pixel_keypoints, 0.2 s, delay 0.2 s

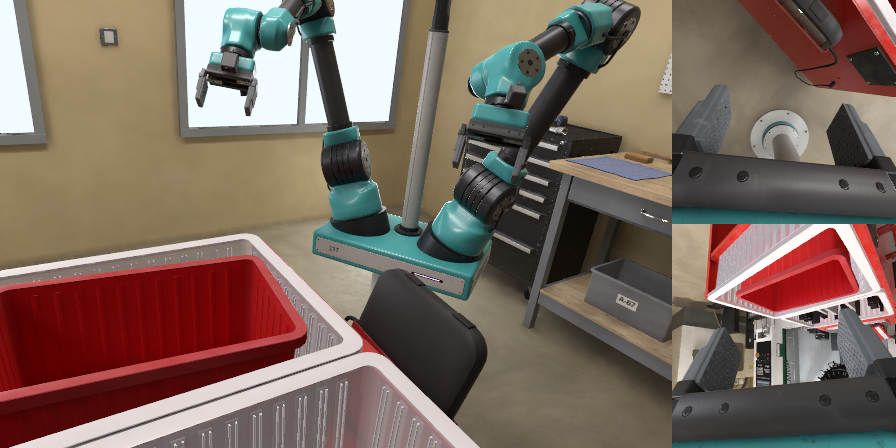R -239 -259 1015, -16 95 -28, 98 18 4, 93. L 266 -103 843, -31 94 -10, -91 -27 30, 93. Camera 618, 8 -92 -38

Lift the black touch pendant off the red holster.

R404257516371311493413325499 L648335469608424458659441482
